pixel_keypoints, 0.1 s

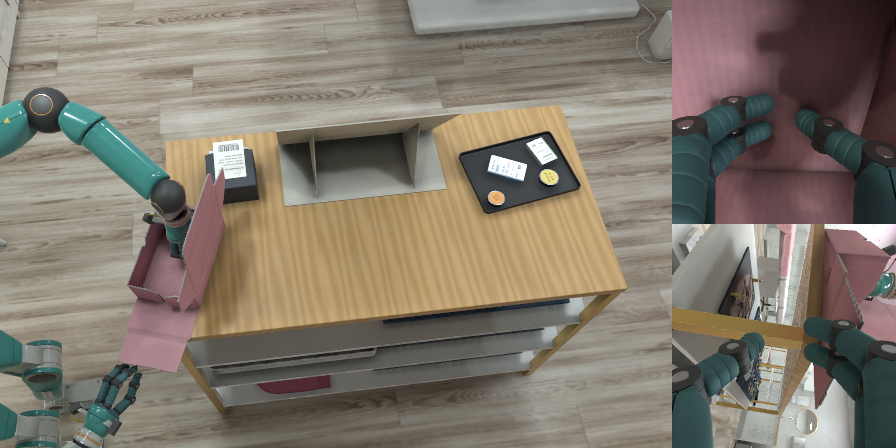R -469 346 1434, 42 -75 50, -12 -60 -79, 30, tips 0 -24 146, 12 23 146, -12 23 147. L -356 52 1516, -2 47 88, 20 -86 46, 17, tips 0 17 143, 12 -16 145, -12 -17 144. Base. Camera 2203, 1 -47 -88

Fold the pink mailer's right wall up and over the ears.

R269782507305720509295705505t500500500i500501500m500500500 L344499508357522508351545506t500503502i500495502m500498501 B500500500
